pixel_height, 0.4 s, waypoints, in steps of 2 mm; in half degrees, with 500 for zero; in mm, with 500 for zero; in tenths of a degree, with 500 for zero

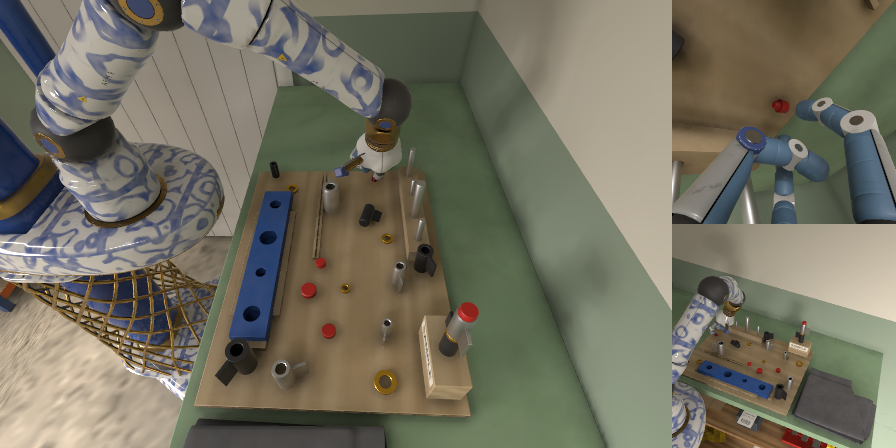R 66 505 577, 0 91 42, -6 -42 90, 36, tips 0 28 103, 18 11 146, -25 14 146. Base. Camera 1402, -3 76 65, 100 4 0

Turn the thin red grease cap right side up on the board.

R374169450448500498499t500500500i500500500m500500500 B500500500
